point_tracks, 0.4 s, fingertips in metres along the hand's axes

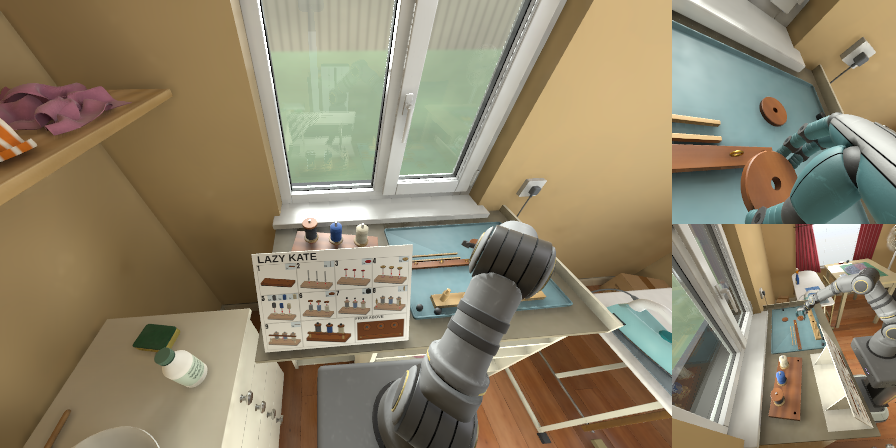R 502 127 780, 1 72 70, 66 -53 54, 51, tips 13 7 105, 18 70 105, 3 70 105. Base. Camera 717, 0 -72 -69
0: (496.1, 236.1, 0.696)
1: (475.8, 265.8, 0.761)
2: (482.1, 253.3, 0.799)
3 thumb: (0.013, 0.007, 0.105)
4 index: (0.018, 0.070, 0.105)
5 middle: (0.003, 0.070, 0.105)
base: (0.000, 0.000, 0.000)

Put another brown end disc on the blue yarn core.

0: (459.5, 222.5, 0.701)
1: (444.6, 252.6, 0.767)
2: (447.9, 242.0, 0.802)
3 thumb: (0.013, 0.020, 0.104)
4 index: (0.018, 0.062, 0.104)
5 middle: (0.003, 0.065, 0.104)
